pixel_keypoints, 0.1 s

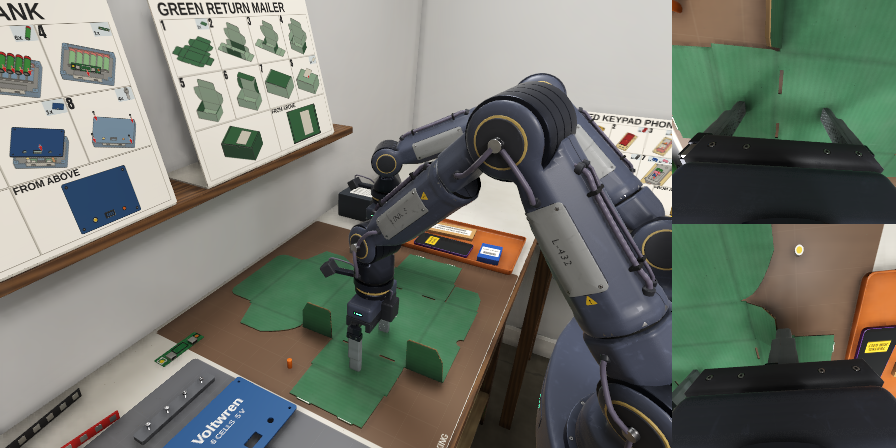R 114 55 1080, 0 89 46, 51 -39 76, 0. L 65 225 843, 0 89 45, 50 -38 77, 110. Base. Camera 593, 0 -89 -45

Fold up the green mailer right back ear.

R542464469538536469542531470 L536604507548653506517714506 B500500500
